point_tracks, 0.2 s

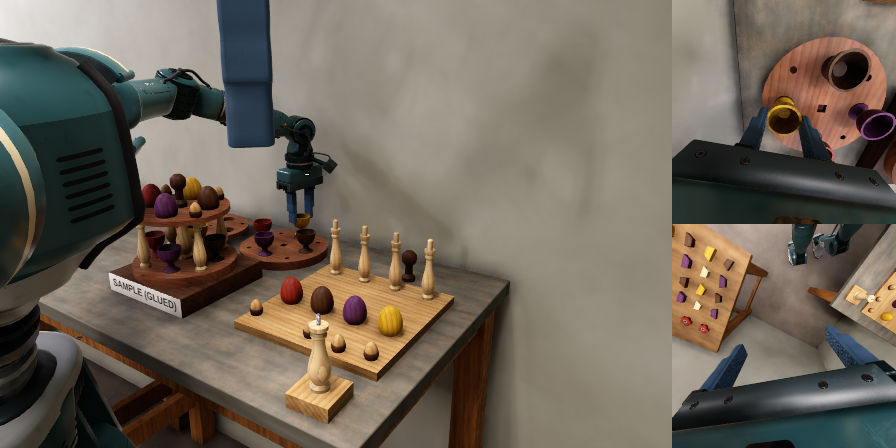R -47 -67 303, 1 94 33, -13 -33 94, 110. L -86 -21 1327, 0 94 33, -67 24 -70, 43. Base. Camera 492, -1 -94 -33
0: (236.5, -148.0, 0.264)
1: (249.1, 121.0, 0.242)
2: (252.2, 91.9, 0.364)
10: (298.8, 166.1, 1.288)
11: (290.5, 217.3, 1.305)
12: (309.0, 211.3, 1.349)
base: (0.000, 0.000, 0.000)

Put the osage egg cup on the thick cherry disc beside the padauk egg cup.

10: (298.9, 169.0, 1.290)
11: (291.9, 219.6, 1.311)
12: (307.8, 214.4, 1.349)
